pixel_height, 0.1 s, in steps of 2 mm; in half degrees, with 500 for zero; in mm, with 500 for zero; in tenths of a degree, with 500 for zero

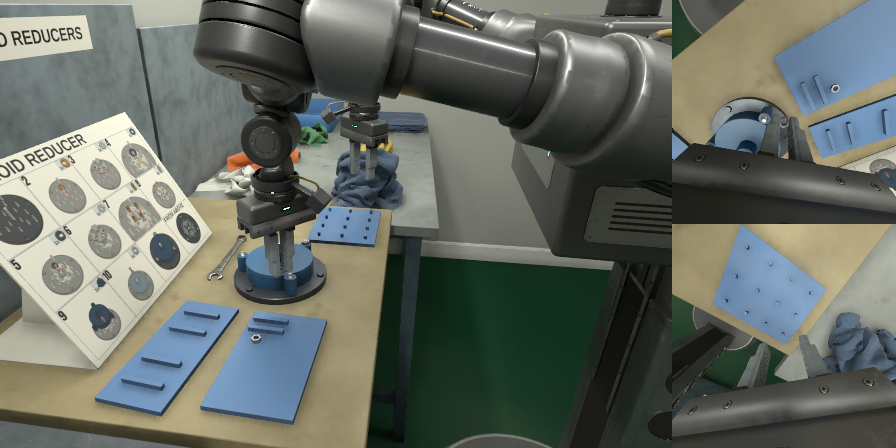R 60 340 990, 0 100 0, -59 0 81, 42. L -88 372 627, 0 100 0, -78 0 -62, 12. Base. Camera 1306, 0 43 90, 100 0 0

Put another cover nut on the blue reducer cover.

R362170483500500500501 L286259465500460500488 B500500500
